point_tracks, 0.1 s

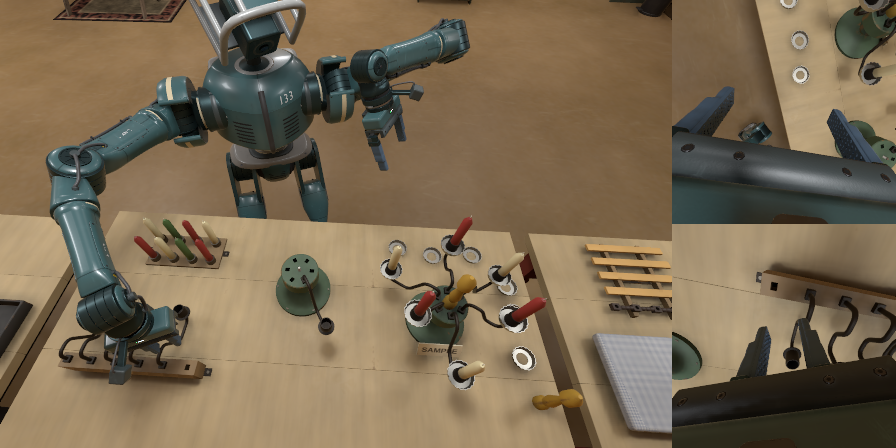R -365 257 663, 0 58 81, -94 29 -20, 34. L 142 -183 772, 35 68 64, -47 72 -51, 110. Base. Camera 846, 1 -56 -83
0: (135.4, 325.4, 0.565)
1: (177.9, 338.2, 0.668)
2: (151.7, 347.4, 0.657)
10: (379.1, 105.2, 0.695)
11: (381.4, 165.9, 0.739)
12: (401.3, 134.6, 0.805)
base: (0.000, 0.000, 0.000)

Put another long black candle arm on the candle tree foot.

0: (122.3, 333.2, 0.565)
1: (166.0, 348.9, 0.664)
2: (140.2, 351.0, 0.661)
10: (379.1, 105.2, 0.695)
11: (381.4, 165.9, 0.739)
12: (401.3, 134.7, 0.805)
